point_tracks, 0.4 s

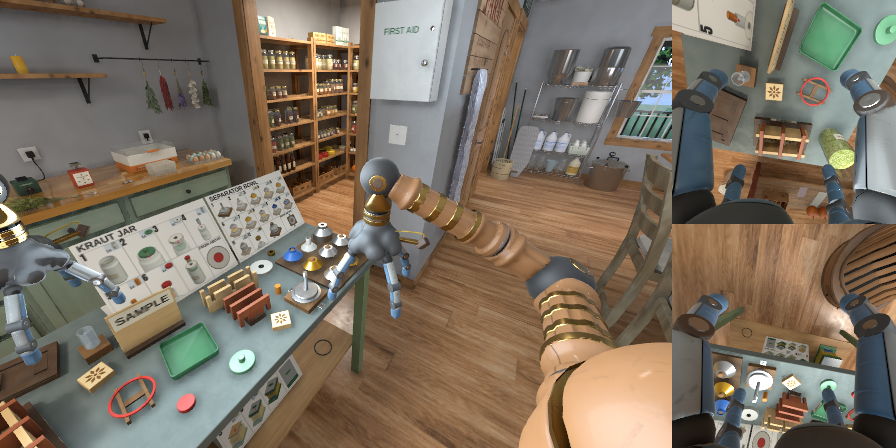R 91 149 711, 0 87 48, -91 20 -36, 195, tips 0 -110 179, 109 0 179, 0 109 179, -109 0 179. L -593 188 582, 0 88 48, 91 -20 36, 195, tips 0 110 179, 110 0 179, 0 -110 179, -110 0 179. Base. Head -24 29. Camera 707, 0 -87 -49
0: (373.4, 241.7, 0.653)
1: (404.5, 270.0, 0.749)
2: (332.1, 292.6, 0.672)
3: (0.000, -0.110, 0.179)
4: (0.109, 0.000, 0.179)
5: (0.000, 0.109, 0.179)
6: (-0.109, 0.000, 0.179)
10: (24.5, 266.5, 0.524)
11: (116.3, 296.8, 0.621)
12: (-14.0, 328.7, 0.544)
13: (0.000, 0.110, 0.179)
14: (0.110, 0.000, 0.179)
15: (0.000, -0.110, 0.179)
16: (-0.110, 0.000, 0.179)
base: (0.000, 0.000, 0.000)
head: (-0.420, 0.503)

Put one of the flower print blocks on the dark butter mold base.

0: (374.0, 241.8, 0.652)
1: (404.9, 270.1, 0.749)
2: (332.5, 292.7, 0.672)
10: (24.6, 266.4, 0.523)
11: (116.5, 296.8, 0.620)
12: (-14.0, 328.6, 0.543)
base: (0.064, -0.005, -0.206)
